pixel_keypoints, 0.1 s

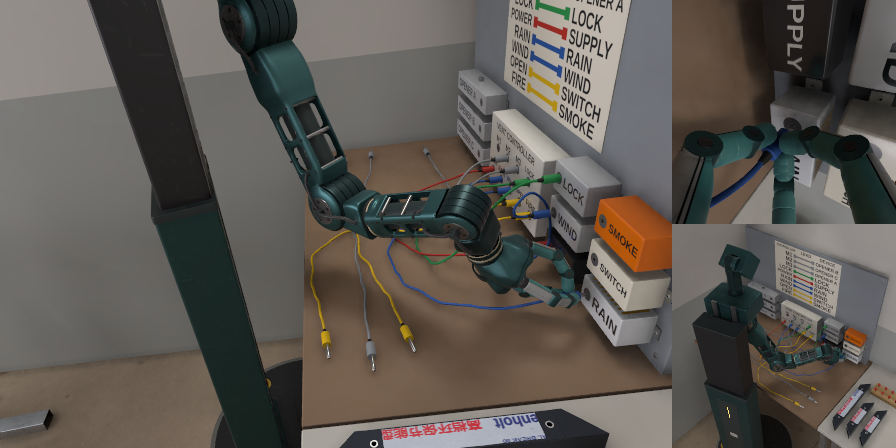R 375 108 779, 91 40 10, 29 -44 -85, 9, tips 0 -16 152, 4 2 146, -15 9 152. Base. Camera 605, -11 -85 -52

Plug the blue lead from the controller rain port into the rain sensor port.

R665555500721602504736593497t500496500i504502501m497502500 B500500500
